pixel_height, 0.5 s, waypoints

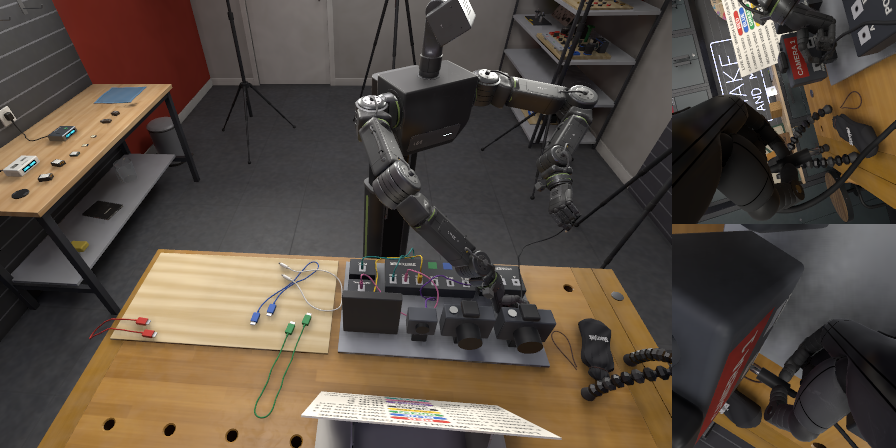R 481 856 561, 93 8 -35, -10 99 -4, 1, tips 15 29 91, 15 47 92, 6 38 53, -8 36 47, -18 35 43. L 627 717 741, 53 55 -65, 75 7 66, 2, tips 14 -27 91, 15 -45 92, 5 -38 52, -9 -36 47, -18 -35 43. Base. Camera 925, -2 68 74, 100 4 0

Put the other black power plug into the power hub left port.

R528314070500500500499t501511494i502488492m500500500r500500500l501499501 L572226209500500500499t501493497i501507496m500500500r500500500l500500500
